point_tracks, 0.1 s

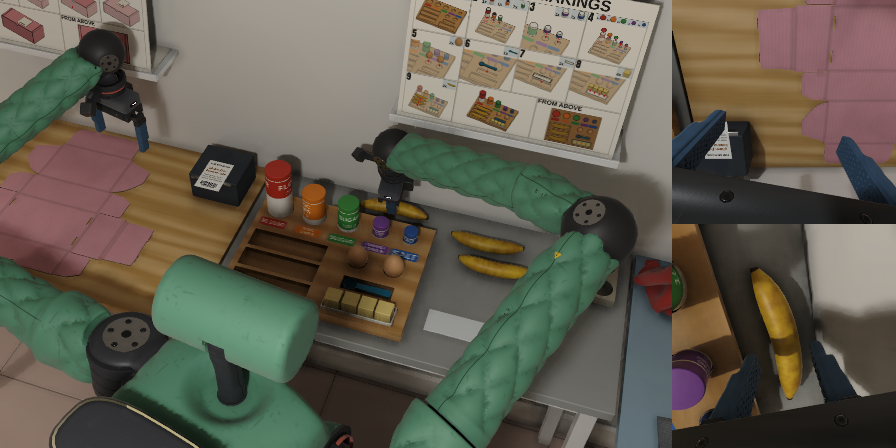R 134 -58 1834, 8 45 89, 27 -87 42, 50. L -452 -187 1699, -1 68 73, -85 -39 35, 110. Camera 1359, 1 -68 -73
0: (393.1, 170.9, 1.727)
1: (390.3, 210.8, 1.819)
2: (397.5, 184.6, 1.848)
10: (109.7, 88.5, 1.612)
11: (97.7, 123.8, 1.722)
12: (144.6, 145.2, 1.677)

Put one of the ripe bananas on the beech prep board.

0: (392.7, 170.6, 1.727)
1: (390.0, 210.6, 1.819)
2: (397.1, 184.3, 1.848)
10: (109.7, 88.5, 1.612)
11: (97.8, 123.8, 1.723)
12: (144.6, 145.2, 1.677)
